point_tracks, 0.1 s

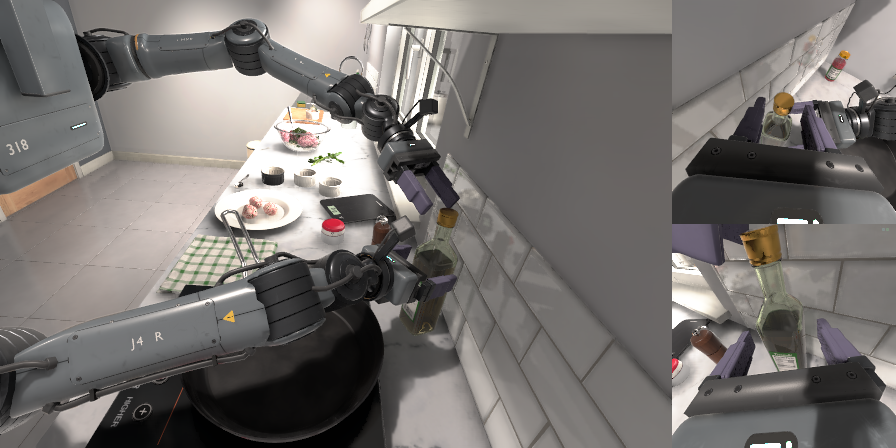R 154 75 556, 75 0 66, 59 45 -67, 88. L 169 -38 537, 40 81 -43, -87 19 -45, 51. Base. Camera 492, 8 -86 -51
0: (378.0, 273.4, 0.477)
1: (401.0, 250.3, 0.592)
2: (449.6, 284.2, 0.520)
10: (400.8, 149.4, 0.588)
11: (420.1, 203.8, 0.521)
12: (451.1, 197.0, 0.553)
base: (0.000, 0.000, 0.000)

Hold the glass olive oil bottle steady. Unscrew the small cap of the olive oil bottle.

0: (386.3, 276.0, 0.495)
1: (407.2, 253.2, 0.610)
2: (454.9, 286.3, 0.538)
10: (412.6, 153.0, 0.582)
11: (426.7, 208.6, 0.512)
12: (460.9, 203.4, 0.539)
